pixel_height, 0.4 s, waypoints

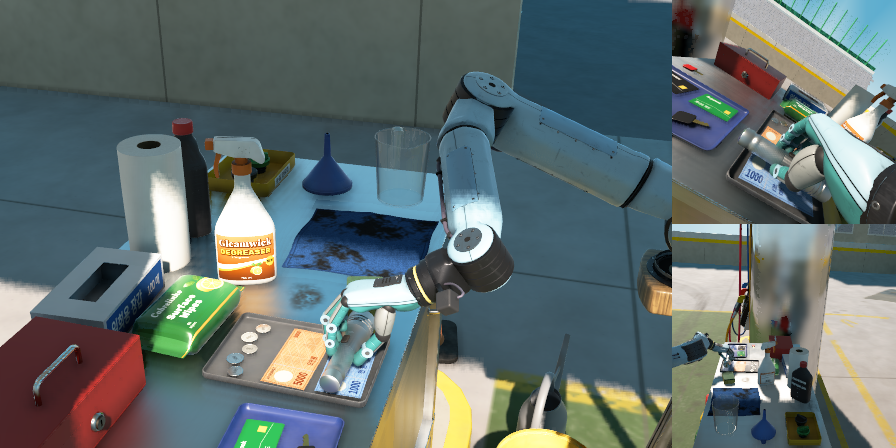R 17 669 927, -37 93 -7, -91 -35 21, 22, tips 16 28 124, 21 65 126, 4 64 125, -12 63 122, -27 63 109. Camera 721, 0 45 89, 100 0 0

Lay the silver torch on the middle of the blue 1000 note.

R344353044502497500485t499539482i499476491m500490496r500494498l498499500
